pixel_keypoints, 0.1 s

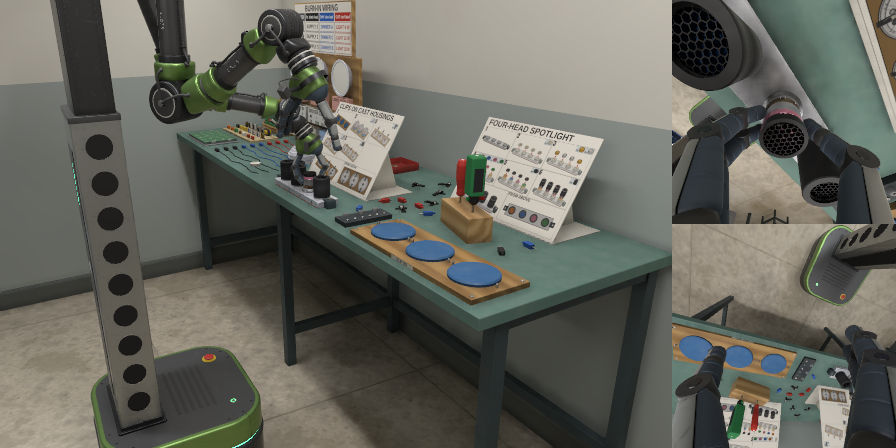R -59 -191 1268, -1 88 47, -82 -28 51, 126, tips 0 -75 146, 12 74 147, -12 74 147. L -87 -151 1937, 1 94 34, 98 5 -18, 38, tips 0 28 145, 12 -28 147, -12 -27 146. Base. Camera 1380, -2 -94 -34

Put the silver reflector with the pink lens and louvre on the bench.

R472288500t500500500i500500500m500500500 L472374497480427498467426497t500496499i500505499m500503499 B500500500
